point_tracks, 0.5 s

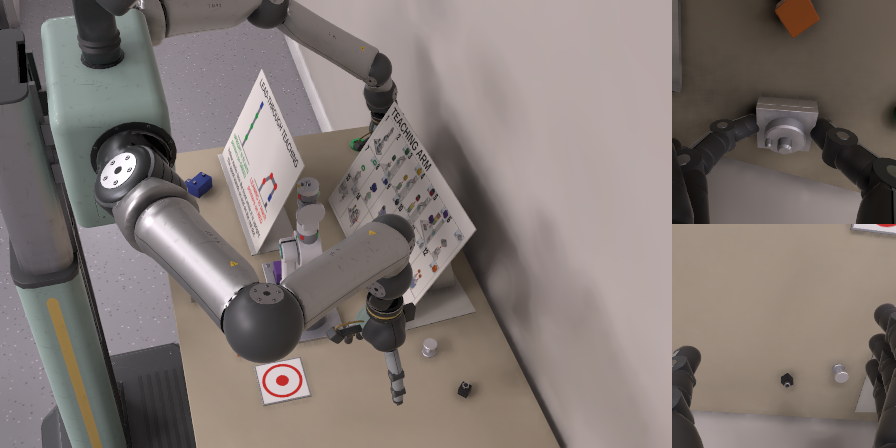R 73 242 1503, -3 70 71, -42 -65 63, 126, tips 0 -74 144, 23 72 147, 0 72 146, -23 72 147. L 135 -159 2163, 14 62 77, -57 -59 57, 35, tips 0 28 144, 23 -90 140, 0 -25 146, -23 -87 141. Base. Camera 1432, 3 -71 -71
0: (381.9, 319.1, 1.417)
1: (396.9, 394.9, 1.457)
2: (358.9, 331.3, 1.548)
3: (0.000, -0.074, 0.144)
4: (0.023, 0.072, 0.147)
5: (0.000, 0.072, 0.146)
6: (-0.023, 0.072, 0.147)
10: (384.3, 125.7, 2.070)
11: (382.4, 153.5, 2.179)
12: (395.8, 165.6, 2.147)
13: (0.000, 0.028, 0.144)
14: (0.023, -0.090, 0.140)
15: (0.000, -0.025, 0.146)
16: (-0.023, -0.087, 0.141)
base: (0.000, 0.000, 0.000)

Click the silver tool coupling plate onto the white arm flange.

0: (382.0, 319.2, 1.417)
1: (396.9, 394.9, 1.457)
2: (359.0, 331.4, 1.548)
3: (0.000, -0.074, 0.145)
10: (374.6, 92.9, 2.047)
11: (377.1, 124.6, 2.150)
12: (384.9, 134.0, 2.125)
13: (0.000, 0.011, 0.139)
14: (0.023, -0.089, 0.140)
15: (0.000, 0.002, 0.136)
16: (-0.023, -0.084, 0.143)
